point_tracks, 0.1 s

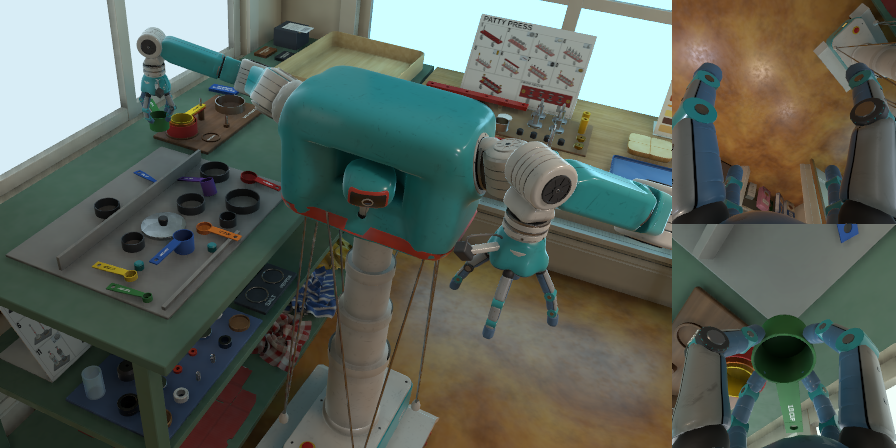R -511 -314 1852, -7 82 57, -90 -30 31, 50, tips 0 -31 123, 32 0 123, 0 32 123, -33 0 123. L 244 112 940, -7 81 58, -89 -32 34, 126, tips 0 73 123, 73 0 123, 0 -73 123, -73 0 123. Base. Camera 987, 7 -81 -58
0: (153.9, 74.6, 1.784)
1: (167.7, 117.1, 1.842)
2: (147.7, 111.2, 1.863)
3: (0.000, -0.031, 0.123)
4: (0.032, 0.000, 0.123)
5: (0.000, 0.032, 0.123)
6: (-0.033, 0.000, 0.123)
10: (521.6, 233.6, 0.871)
11: (454.6, 282.1, 0.965)
12: (551.8, 318.0, 0.916)
13: (0.000, 0.073, 0.123)
14: (0.073, 0.000, 0.123)
15: (0.000, -0.073, 0.123)
16: (-0.073, 0.000, 0.123)
base: (0.000, 0.000, 0.000)

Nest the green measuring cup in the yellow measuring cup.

0: (161.4, 70.2, 1.812)
1: (170.7, 112.4, 1.867)
2: (158.7, 106.1, 1.895)
3: (0.000, -0.022, 0.120)
4: (0.018, 0.000, 0.119)
5: (-0.002, 0.018, 0.119)
6: (-0.018, 0.000, 0.119)
10: (521.5, 233.7, 0.871)
11: (454.5, 282.2, 0.965)
12: (551.7, 318.1, 0.916)
